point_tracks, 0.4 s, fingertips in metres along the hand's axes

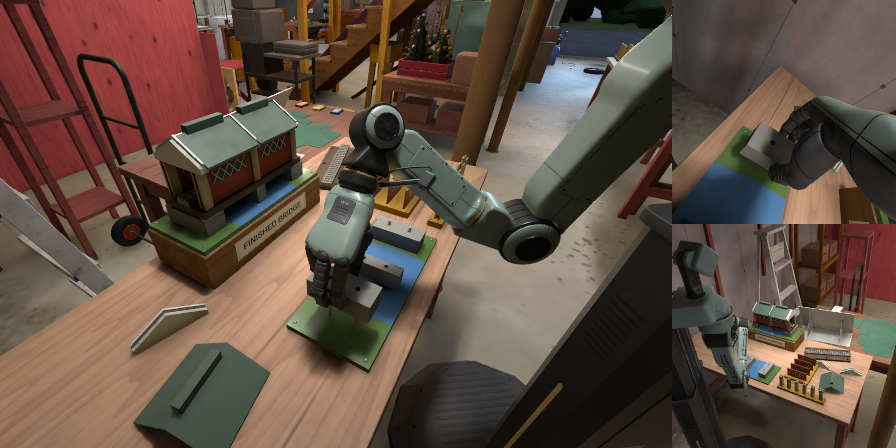R 13 106 533, -2 81 59, -51 50 -70, 44, tips 19 23 148, 30 86 150, 8 86 150, -14 52 67. Base. Camera 508, 2 -81 -59
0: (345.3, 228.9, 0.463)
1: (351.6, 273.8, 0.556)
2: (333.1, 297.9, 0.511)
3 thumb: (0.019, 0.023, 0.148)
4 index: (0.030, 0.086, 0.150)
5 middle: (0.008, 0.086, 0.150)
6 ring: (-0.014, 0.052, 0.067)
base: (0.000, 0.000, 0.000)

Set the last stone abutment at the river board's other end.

0: (344.6, 234.5, 0.468)
1: (349.0, 280.6, 0.556)
2: (334.8, 299.3, 0.521)
3 thumb: (0.022, 0.053, 0.140)
4 index: (0.029, 0.070, 0.146)
5 middle: (0.007, 0.073, 0.145)
